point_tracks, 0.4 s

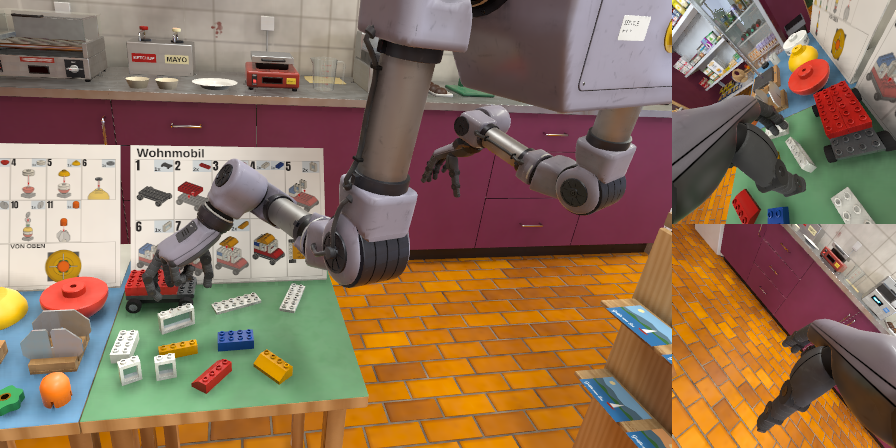R 282 -104 1305, -7 90 43, -52 -40 76, 96, tips 15 -12 123, 26 105 124, 5 106 125, -16 106 122, -40 102 103. L -282 114 898, -7 90 43, 89 -13 43, 74, tips 15 -2 124, 25 -91 125, 5 -91 126, -11 -40 66, -27 -37 60. Base. Camera 597, 7 -90 -43
0: (448.1, 140.6, 1.254)
1: (455.6, 191.9, 1.262)
2: (426.1, 177.0, 1.349)
3: (0.015, -0.012, 0.123)
4: (0.026, 0.105, 0.124)
5: (0.005, 0.106, 0.125)
6: (-0.016, 0.106, 0.122)
7: (-0.040, 0.102, 0.103)
10: (177.2, 226.7, 0.846)
11: (207.3, 280.4, 0.919)
12: (154.5, 289.9, 0.878)
13: (0.015, -0.002, 0.124)
14: (0.025, -0.091, 0.125)
15: (0.005, -0.091, 0.126)
16: (-0.011, -0.040, 0.066)
17: (-0.027, -0.037, 0.060)
base: (0.000, 0.000, 0.000)

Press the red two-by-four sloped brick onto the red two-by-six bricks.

0: (448.0, 140.7, 1.254)
1: (455.5, 192.1, 1.262)
2: (426.0, 177.1, 1.349)
10: (192.1, 251.2, 0.782)
11: (220.0, 302.7, 0.865)
12: (169.5, 323.5, 0.803)
13: (0.015, -0.001, 0.124)
14: (0.024, -0.092, 0.125)
15: (0.005, -0.092, 0.126)
17: (-0.027, -0.038, 0.060)
